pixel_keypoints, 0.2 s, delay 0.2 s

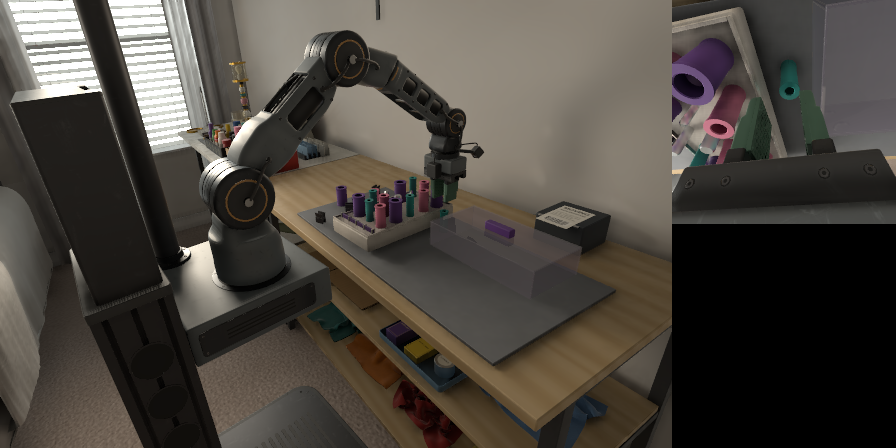R 283 -79 1031, 10 90 43, 54 32 -78, 31. Base. Camera 510, -8 -90 -43

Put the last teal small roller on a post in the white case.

R608400504599462503613470503 B500500500
